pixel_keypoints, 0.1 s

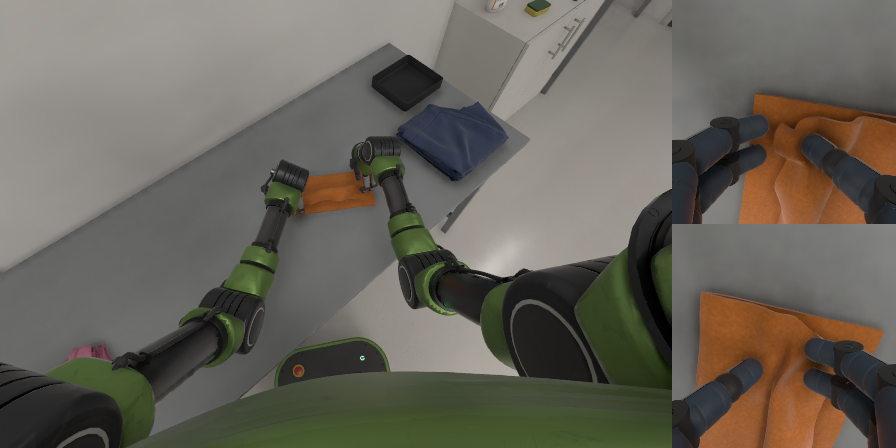R 83 -135 1011, 0 46 89, 44 79 -41, 28, tips 0 -23 146, 12 22 146, -12 20 147. L -124 -64 979, 1 47 88, -24 -86 45, 22, tips 0 21 146, 12 -19 146, -12 -19 146. Base. Camera 883, 0 -44 -90

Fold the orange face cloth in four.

R529400490521425494530445491t500497500i500503500m500505500 L454434496457457498461478494t500503499i500496500m500495500 B500500500
